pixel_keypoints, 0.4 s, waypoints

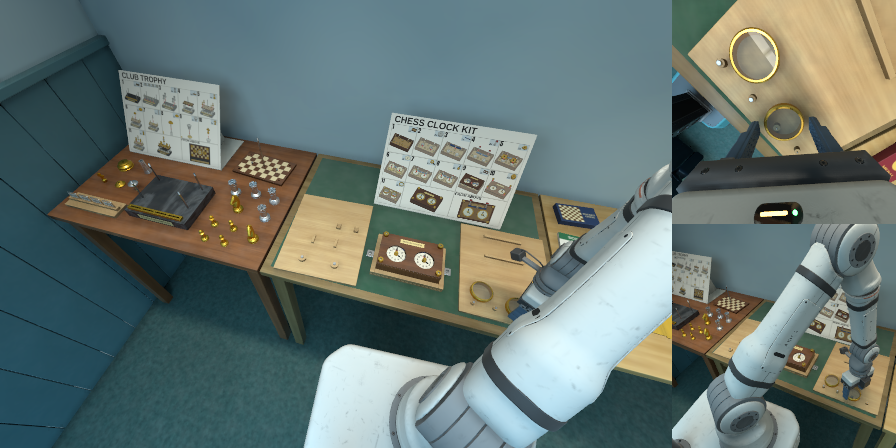R 485 214 756, 0 62 79, 73 -54 42, 70. Base. Camera 764, 0 -61 -79

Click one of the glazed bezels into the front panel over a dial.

R706593512
